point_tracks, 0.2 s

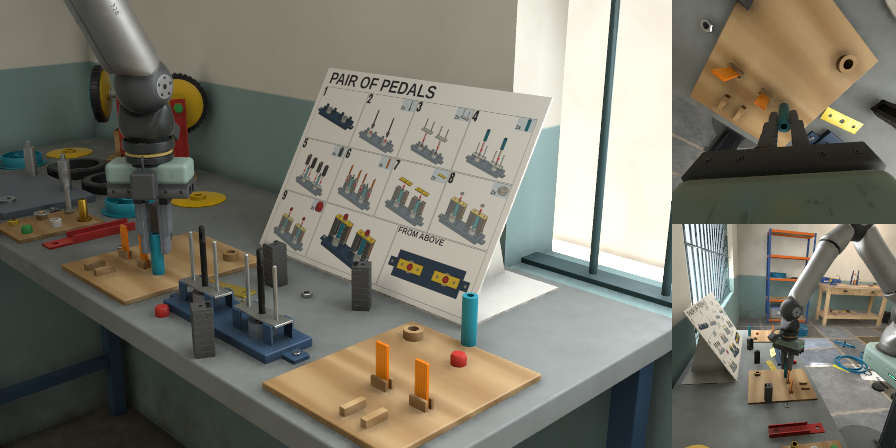R -252 28 1189, 1 95 31, 100 1 -5, 16. Camera 1196, -1 -95 -30
0: (148.7, 159.8, 1.152)
1: (142.5, 243.1, 1.190)
2: (168.0, 243.3, 1.188)

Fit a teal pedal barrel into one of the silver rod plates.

0: (148.4, 155.6, 1.150)
1: (147.8, 239.2, 1.187)
2: (162.1, 239.4, 1.186)
